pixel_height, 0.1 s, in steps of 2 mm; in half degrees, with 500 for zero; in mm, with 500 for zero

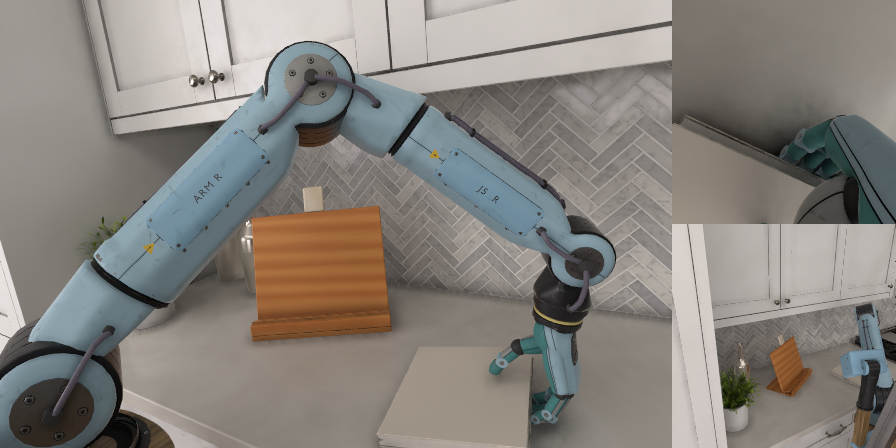R 217 414 587, -63 66 42, 54 75 -37, 41, tips 16 17 124, 22 74 126, 3 72 125, -12 76 122, -27 80 109. Camera 1362, -3 23 97, 99 11 0

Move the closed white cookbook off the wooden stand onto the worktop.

R511384474489500485521t499490500i499510500m501518499r500509500l500510499
